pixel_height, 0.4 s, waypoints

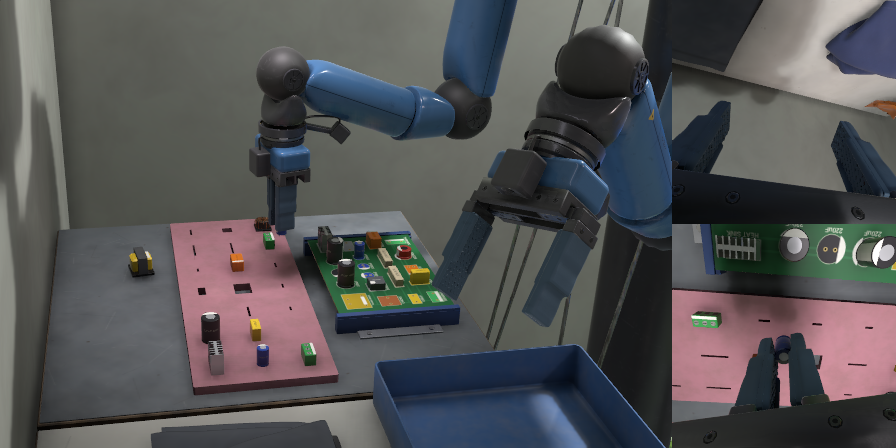R -62 599 1353, 0 100 0, 45 0 -89, 15. L 144 385 729, -43 73 -53, 60 -20 -77, 94. Base. Camera 700, 1 41 91, 100 -3 0

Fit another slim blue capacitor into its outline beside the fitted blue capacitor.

R325220100500403501496 L492292315500500500500 B500500500
